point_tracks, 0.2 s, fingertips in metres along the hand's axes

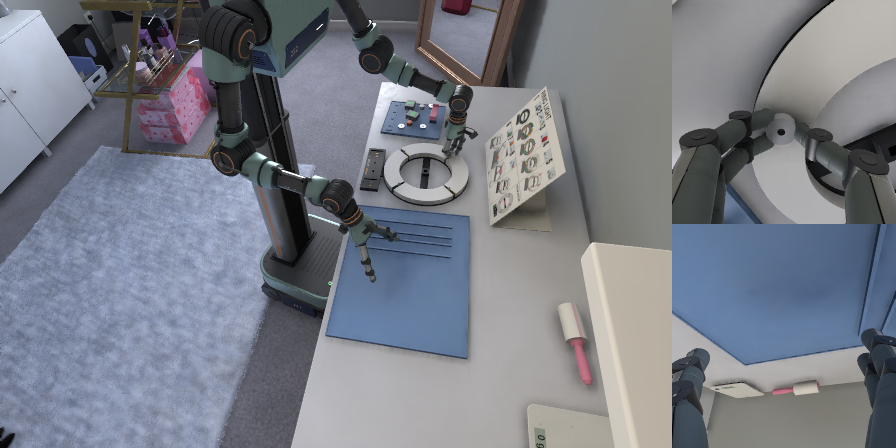R 132 92 1189, 56 70 45, 46 -71 54, 126, tips 0 -75 146, 12 74 147, -12 74 147. L 433 -267 1573, 8 63 77, -70 58 -41, 15, tips 0 16 145, 12 -16 147, -12 -15 146. Base. Camera 1121, -8 -63 -77
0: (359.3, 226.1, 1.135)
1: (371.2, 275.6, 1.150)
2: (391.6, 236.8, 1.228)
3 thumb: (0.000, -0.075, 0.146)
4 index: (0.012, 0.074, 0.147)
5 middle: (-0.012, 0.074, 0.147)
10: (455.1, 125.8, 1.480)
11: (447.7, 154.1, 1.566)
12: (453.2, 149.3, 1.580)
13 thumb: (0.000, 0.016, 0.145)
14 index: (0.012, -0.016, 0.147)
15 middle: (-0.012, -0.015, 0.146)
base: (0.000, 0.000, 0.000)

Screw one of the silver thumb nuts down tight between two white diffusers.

0: (359.5, 226.1, 1.135)
1: (371.3, 275.6, 1.150)
2: (391.8, 236.8, 1.228)
10: (455.1, 125.4, 1.480)
11: (448.1, 152.0, 1.571)
12: (453.1, 150.7, 1.574)
13 thumb: (0.000, 0.002, 0.140)
14 index: (0.012, -0.006, 0.143)
15 middle: (-0.012, -0.006, 0.143)
